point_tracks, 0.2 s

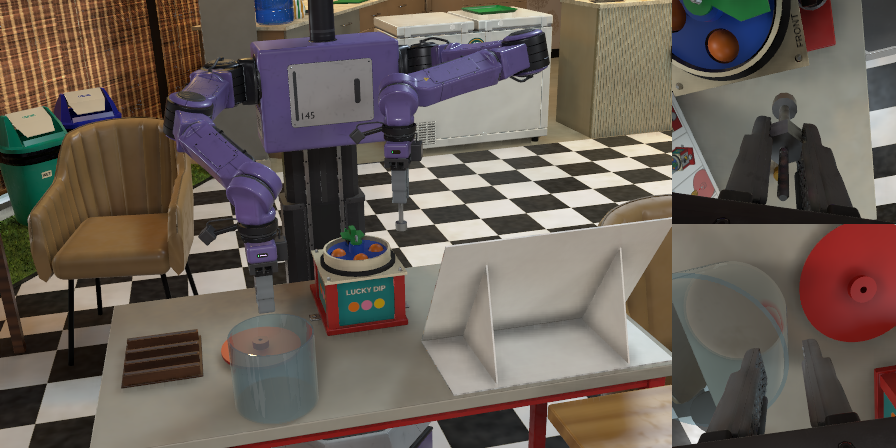R -125 136 1365, 6 93 36, -19 -34 92, 30. L 136 -61 1620, 5 93 36, 22 -37 90, 22. Base. Camera 770, -5 -93 -36
0: (258.1, 237.1, 1.323)
1: (265.7, 306.1, 1.342)
2: (262.9, 293.9, 1.388)
10: (398.4, 138.5, 1.576)
11: (401.2, 190.6, 1.639)
12: (398.2, 197.3, 1.601)
base: (0.000, 0.000, 0.000)

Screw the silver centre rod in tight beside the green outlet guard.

0: (258.0, 237.0, 1.323)
1: (265.6, 305.9, 1.343)
2: (262.8, 293.7, 1.388)
10: (372.2, 129.1, 1.531)
11: (374.5, 184.9, 1.584)
12: (373.1, 188.0, 1.565)
